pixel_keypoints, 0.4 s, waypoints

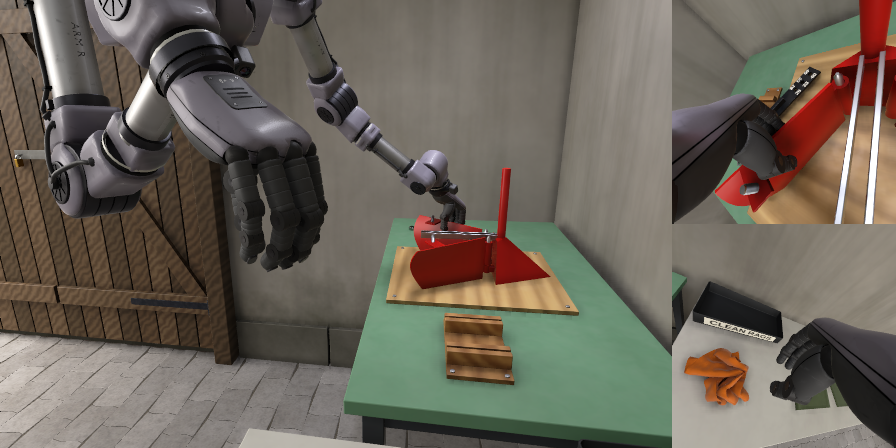R -51 15 371, 2 96 29, 80 15 -58, 27, tips 15 26 125, 22 68 126, 5 68 125, -13 68 121, -33 69 109. L 341 24 1351, -10 96 26, -82 7 -57, 22, tips 14 -28 125, 22 -66 125, 5 -65 125, -12 -66 122, -32 -66 109. Base. Camera 516, -3 -96 -29

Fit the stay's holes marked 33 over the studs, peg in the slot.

R428300500416518503461535496t500500500i500501500m500500500r500500500l500500500 L622406481609467478621466484t501507500i501494500m500493501r499494500l499494500
